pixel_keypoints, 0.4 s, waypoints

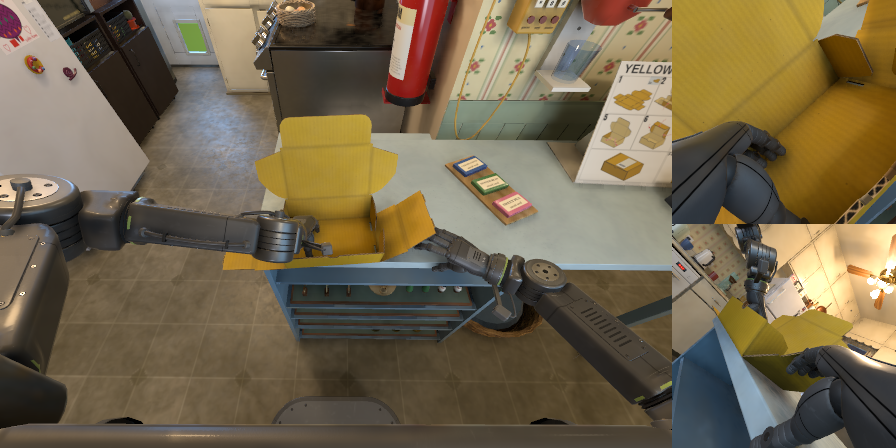R 213 81 610, -56 14 82, -66 -67 -34, 75, tips 15 6 106, 17 89 100, 4 97 97, -10 104 94, -24 100 76. L -54 48 626, 14 59 80, -8 81 -58, 76, tips 13 4 105, 18 -83 105, 4 -86 105, -11 -84 102, -23 -82 89. Base. Head 0 52. Camera 1343, 0 -60 -80

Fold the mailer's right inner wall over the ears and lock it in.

R640528467603564469575520483t497461483i500513497m500508500r500500501l500500500 L464488515473559512479512508t489505497m503511502r500500500l500499499 B500500500
